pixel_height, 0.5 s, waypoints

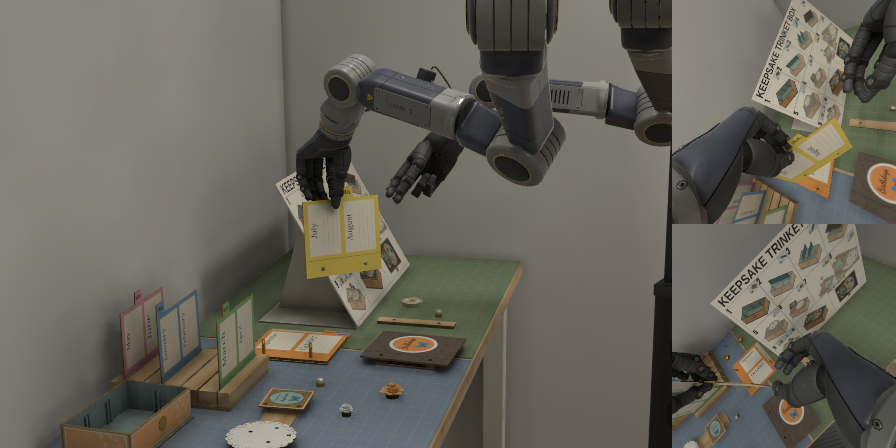R 100 421 1928, -55 61 -57, -30 50 81, 15, tips 15 32 124, 24 62 125, 6 62 125, -10 41 65, -21 39 59. L -14 415 1847, 1 100 -5, 44 -5 -90, 0, tips 16 -40 124, 22 -52 125, 4 -52 124, -12 -51 121, -28 -51 110. Base. Camera 678, -1 24 97, 100 2 0

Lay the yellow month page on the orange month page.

R394190259502494503500t500499500i500501500m499500500r500500500l500500499 L337213237499503499501t500482493i499511495m500503498r500502499l500500500 B500500500
